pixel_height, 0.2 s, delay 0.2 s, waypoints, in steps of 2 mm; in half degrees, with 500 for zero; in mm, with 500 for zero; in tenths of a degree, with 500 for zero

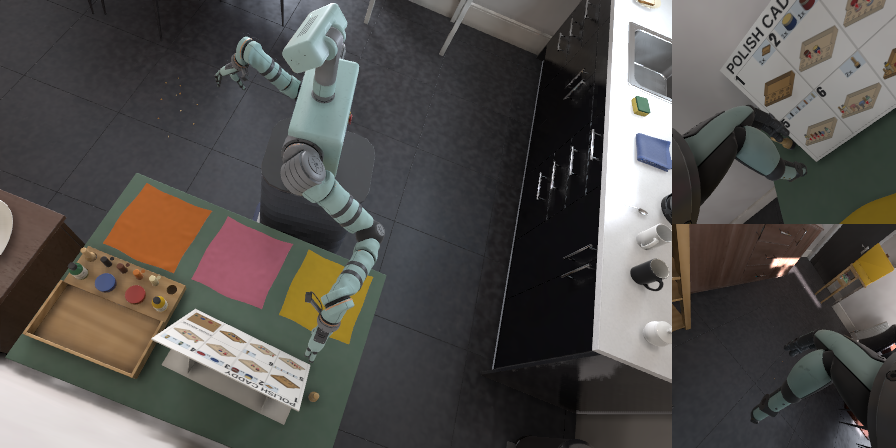R -171 1293 1161, 15 99 -3, -97 16 18, 81, tips 13 -10 103, 18 89 104, 3 90 105. L 165 1246 184, 0 100 1, 31 -1 95, 44, tips 13 -11 105, 17 -68 106, 3 -68 105. Base. Camera 2214, 17 89 42, 98 -19 0

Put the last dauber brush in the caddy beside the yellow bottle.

R230085461500500500500 L327368478499487499501t500500500i500500500 B501500500
